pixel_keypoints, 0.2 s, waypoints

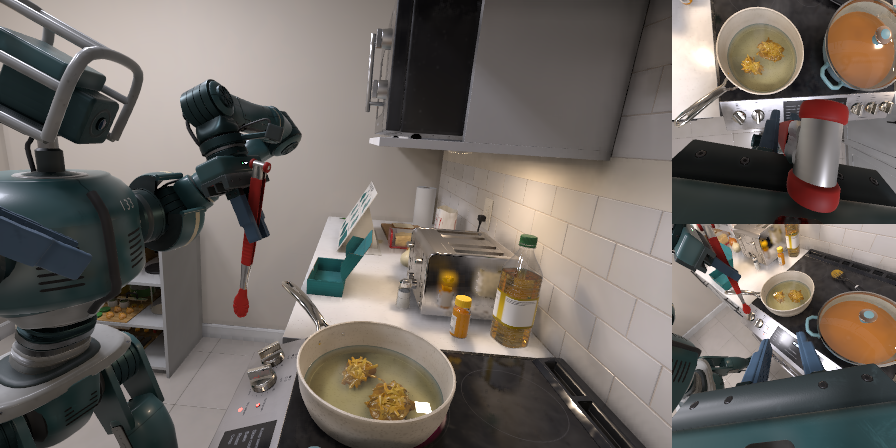R -216 23 272, 51 49 71, 73 20 -66, 36. L -124 14 546, 35 93 8, -33 20 -92, 13. Base. Camera 470, 6 -97 -24

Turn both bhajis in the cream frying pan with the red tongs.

R081400500 L393403500416514504426508496 B500500500
